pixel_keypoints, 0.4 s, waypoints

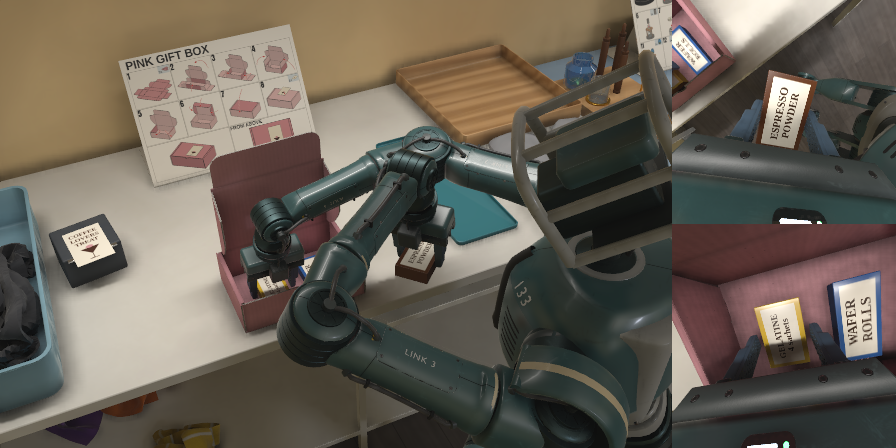R -124 120 1464, -6 61 79, 92 -27 28, 68. L 142 50 1254, 15 60 79, 90 24 -35, 56. Base. Camera 1823, -4 -77 -63

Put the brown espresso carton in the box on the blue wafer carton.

R439431448416504451462483452 L578478500602550501565536499 B500500500
